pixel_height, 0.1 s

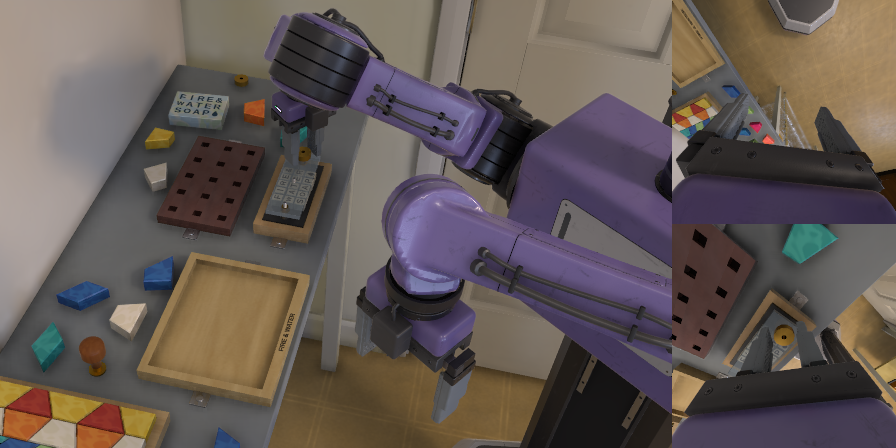R -10 908 1064, 0 100 0, 81 0 59, 36. L 105 694 479, 0 100 0, 68 0 -73, 94. Camera 973, 4 71 70, 100 -5 0

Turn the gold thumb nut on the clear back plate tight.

R302150065500490500505 L405372279500500500500
